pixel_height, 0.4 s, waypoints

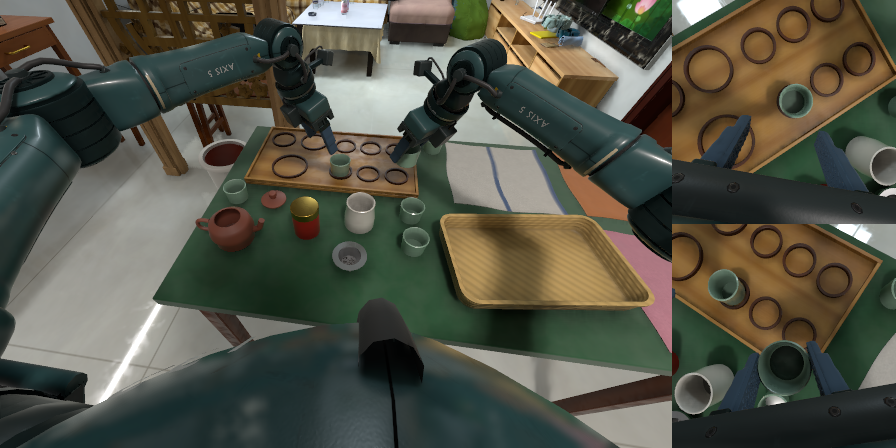R 149 345 493, -25 91 33, 80 0 60, 50. L -33 343 534, 27 94 20, 60 0 -80, 72. Base. Head 8 50. Camera 459, 0 77 64, 100 0 0

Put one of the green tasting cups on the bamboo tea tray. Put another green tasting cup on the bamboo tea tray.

R377148090500500499498 L264151111500500500500 B500500500 E500499
